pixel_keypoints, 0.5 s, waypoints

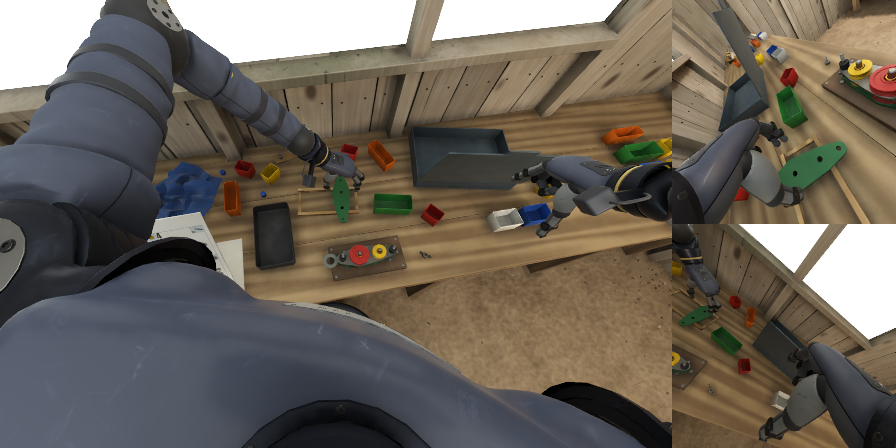R 356 -40 460, 0 41 91, -9 -91 41, 71, tips 15 -12 123, 16 104 124, 6 44 75, -10 40 66, -21 39 60. L 19 -113 768, 0 41 91, -100 6 -3, 70, tips 15 -4 124, 24 -89 125, 6 -90 125, -10 -40 66, -22 -39 60. Base. Head 20 66. Camera 1586, 0 -41 -91

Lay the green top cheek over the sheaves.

R750403500700497502682438497t499500501i500502499m500500500r500500500l500500500 L505427582489459572520457571t500500500i500499500m500500500r499500499l501500499 B500500500
